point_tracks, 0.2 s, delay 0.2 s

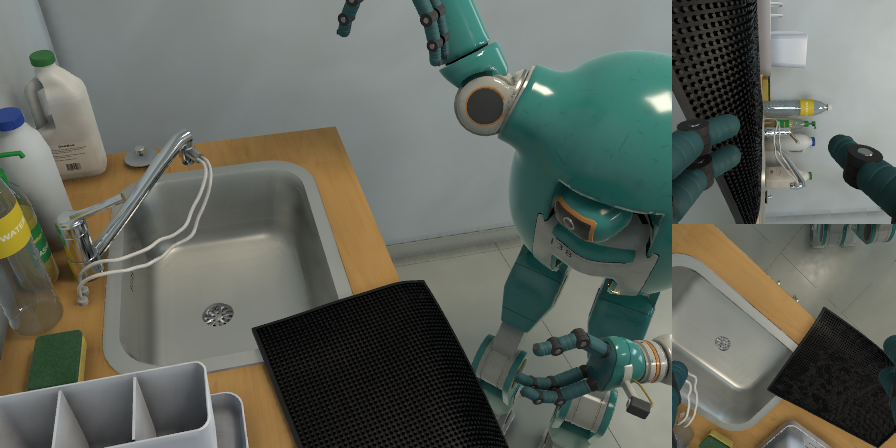R 75 -253 846, 0 75 66, 85 35 -40, 126, tips 0 -75 146, 12 74 147, -12 74 147. L 275 198 851, -99 2 -14, 7 -78 -62, 59, tips 0 39 145, 12 -37 147, -12 -37 147. Camera 1601, 0 -75 -66
0: (395.3, -54.3, 0.767)
1: (344.1, 25.7, 0.875)
2: (438.5, 50.5, 0.817)
3: (0.000, -0.075, 0.146)
4: (0.012, 0.074, 0.147)
5: (-0.012, 0.074, 0.147)
10: (616.1, 362.2, 0.867)
11: (543.0, 348.2, 0.826)
12: (527.7, 384.7, 0.875)
13: (0.000, 0.039, 0.145)
14: (0.012, -0.037, 0.147)
15: (-0.012, -0.037, 0.147)

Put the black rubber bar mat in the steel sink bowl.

0: (395.4, -54.2, 0.766)
1: (344.2, 25.8, 0.875)
2: (438.6, 50.6, 0.816)
10: (595.5, 391.0, 0.920)
11: (526.2, 381.5, 0.877)
12: (512.5, 413.3, 0.927)
14: (0.012, -0.037, 0.146)
15: (-0.012, -0.037, 0.146)
